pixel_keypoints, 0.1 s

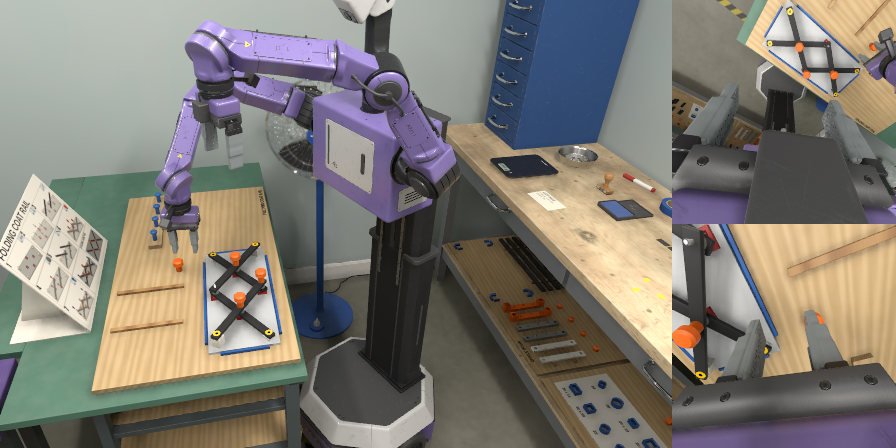R -419 65 1490, -2 84 54, -100 2 -5, 44. L -229 -144 1084, -2 84 54, -61 -44 66, 94. Base. Camera 1001, 2 -84 -54

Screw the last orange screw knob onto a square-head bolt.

R335481531352530538330540522 L381307500 B500500500
